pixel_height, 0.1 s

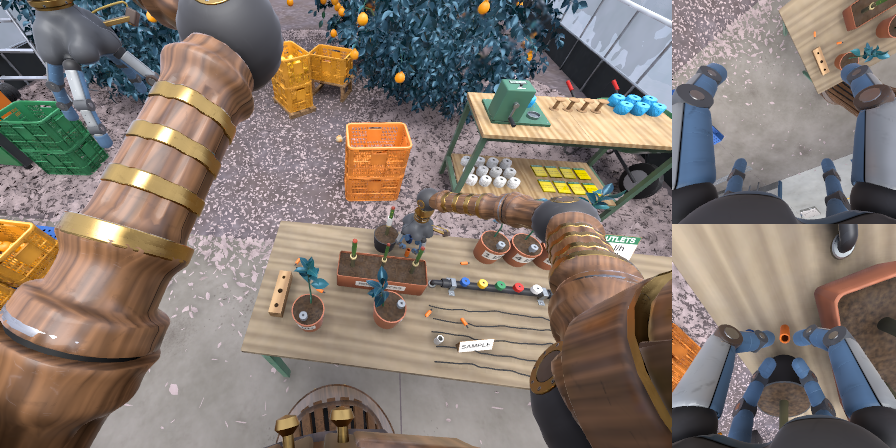R 326 966 636, 0 100 0, -96 0 -29, 44, tips 0 -32 179, 32 0 179, 0 32 179, -31 0 179. L -464 305 551, 0 100 0, 99 0 13, 195, tips 0 110 179, 110 0 179, 0 -110 179, -110 0 179. Base. Camera 1061, 0 79 61, 100 0 0

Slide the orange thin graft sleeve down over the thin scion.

R408246069500501500499t500500500i500500500m500500500r500500500 L123109756500500500500 B500500500
